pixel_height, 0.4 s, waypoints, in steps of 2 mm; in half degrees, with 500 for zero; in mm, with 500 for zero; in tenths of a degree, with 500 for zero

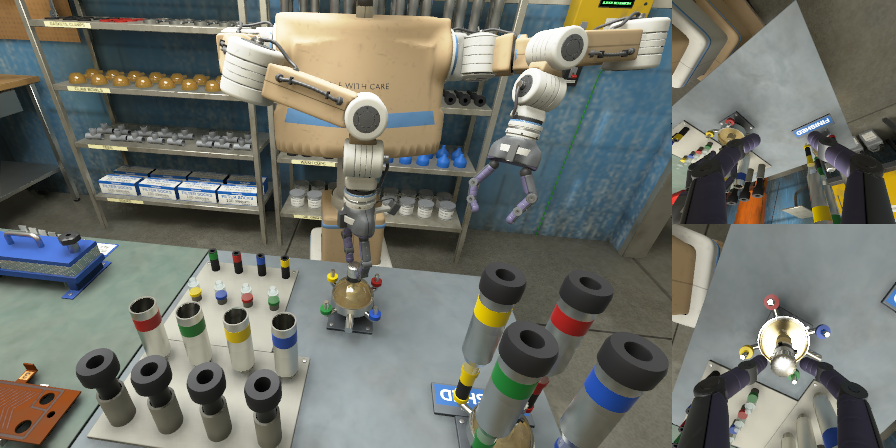R 52 469 581, 0 100 0, 34 0 -94, 37, tips 0 -27 146, 0 26 146. L 327 357 623, -21 94 -28, 79 0 -61, 54, tips 0 36 146, 0 -35 147. Base. Camera 1357, 1 54 84, 100 -3 0

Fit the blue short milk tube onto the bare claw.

R354264445501421499501t500499500i500500500 L493210500500500500501t500501500i500501500 B500500500
